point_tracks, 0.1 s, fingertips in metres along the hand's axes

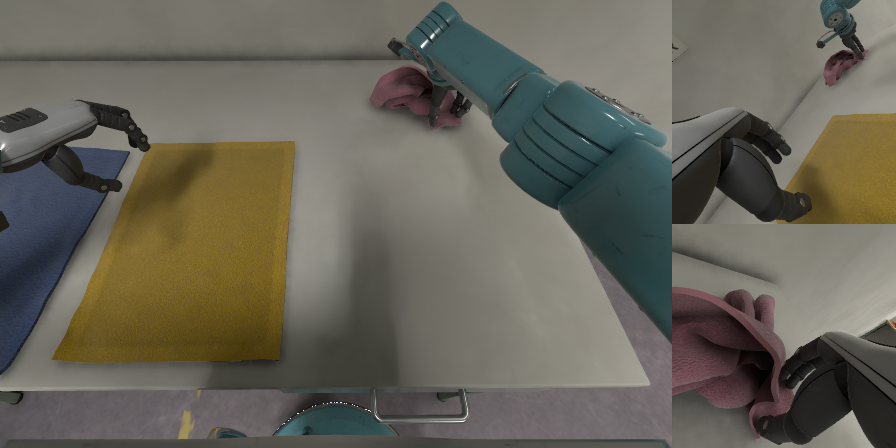R 233 -232 663, 2 53 85, 85 -46 27, 46, tips 15 16 124, 21 77 125, 4 77 125. L -288 -83 427, 14 25 96, -40 90 -17, 50, tips 15 -15 124, 21 -79 125, 4 -80 126. Base. Head 0 57. Camera 1252, 0 -54 -84
0: (463.4, 58.8, 0.561)
1: (432.9, 119.6, 0.654)
2: (456.3, 108.2, 0.672)
3 thumb: (0.015, 0.016, 0.124)
4 index: (0.021, 0.077, 0.125)
5 middle: (0.004, 0.077, 0.125)
10: (29.3, 110.2, 0.312)
11: (110.6, 184.6, 0.421)
12: (137.1, 140.6, 0.433)
13 thumb: (0.015, -0.015, 0.124)
14 index: (0.021, -0.079, 0.125)
15 middle: (0.004, -0.080, 0.126)
base: (0.000, 0.000, 0.000)
head: (0.000, 0.998)

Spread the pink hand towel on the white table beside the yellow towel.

0: (461.5, 61.8, 0.565)
1: (432.0, 121.9, 0.659)
2: (456.1, 109.7, 0.676)
4 index: (0.022, 0.078, 0.126)
5 middle: (0.005, 0.079, 0.126)
10: (30.5, 109.6, 0.313)
11: (111.1, 184.1, 0.422)
12: (137.7, 140.0, 0.434)
15 middle: (0.004, -0.080, 0.125)
